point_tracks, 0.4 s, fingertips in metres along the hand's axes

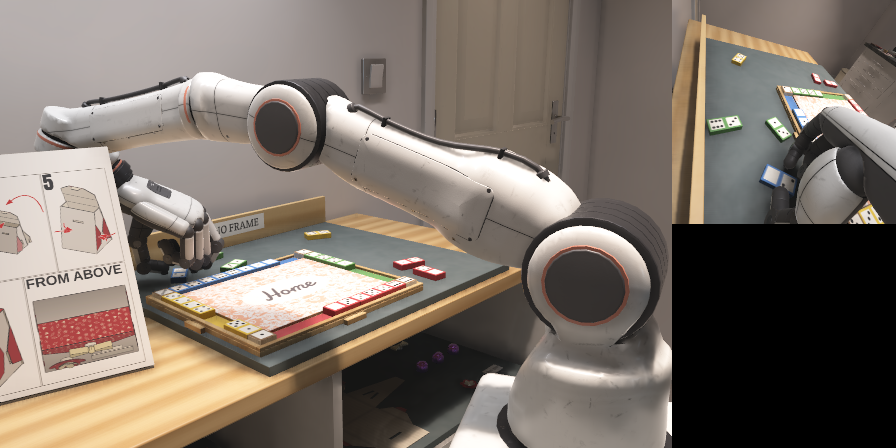R -267 86 1116, 0 91 42, 99 -5 13, 15, tips 24 41 154, 24 93 156, 9 62 105, -14 57 94, -30 56 84. Base. Camera 372, -2 -97 -24
0: (171.3, 209.3, 1.066)
1: (167.9, 274.4, 1.114)
2: (189.0, 273.1, 1.119)
3 thumb: (0.024, 0.041, 0.154)
4 index: (0.024, 0.093, 0.156)
5 middle: (0.009, 0.062, 0.105)
6 ring: (-0.014, 0.057, 0.094)
7 little: (-0.030, 0.056, 0.084)
base: (0.000, 0.000, 0.000)

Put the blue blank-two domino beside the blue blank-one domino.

0: (171.5, 211.4, 1.067)
1: (169.7, 276.3, 1.115)
2: (187.6, 275.2, 1.119)
3 thumb: (0.024, 0.045, 0.154)
4 index: (0.024, 0.088, 0.156)
5 middle: (0.009, 0.062, 0.104)
6 ring: (-0.014, 0.057, 0.093)
7 little: (-0.029, 0.056, 0.084)
